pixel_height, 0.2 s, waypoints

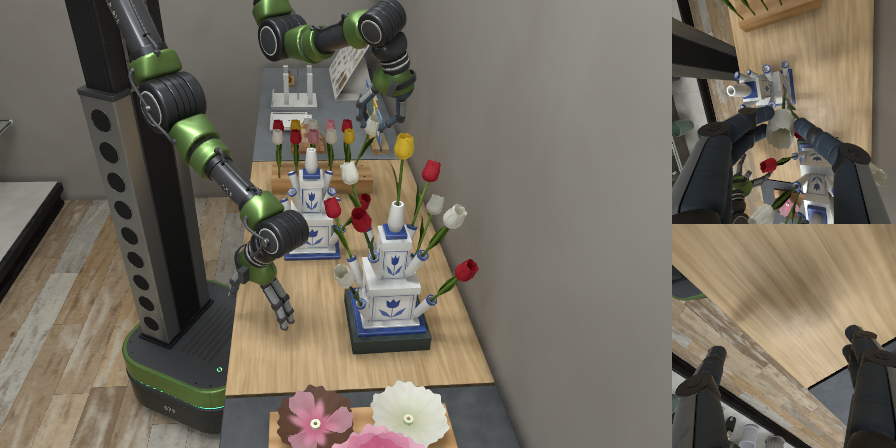R -146 783 813, -1 100 1, 85 1 -52, 126, tips 0 -75 146, 12 74 147, -12 74 147. L 100 491 1117, -29 93 22, 94 32 -14, 23, tips 0 20 145, 12 -19 146, -12 -22 147. Base. Camera 873, 1 57 82, 100 -2 0

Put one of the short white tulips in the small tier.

R258306089 L366127390498519507485t500496499i500501500m500503499 B500500500
